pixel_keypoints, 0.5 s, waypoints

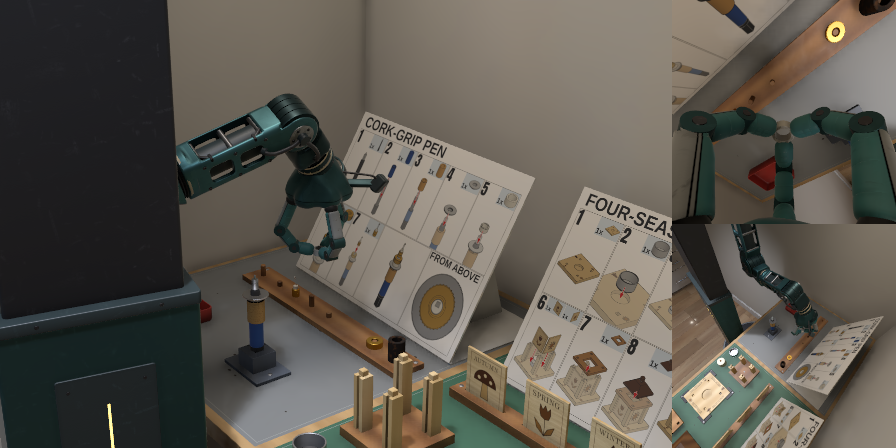R -25 49 1618, 1 92 38, -53 32 -78, 16, tips 0 -17 135, 14 8 135, -14 8 135. Base. Camera 1584, 0 -93 -38

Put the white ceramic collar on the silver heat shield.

R435427434441541432432548439t500504498i496498497m504498497 B500500500
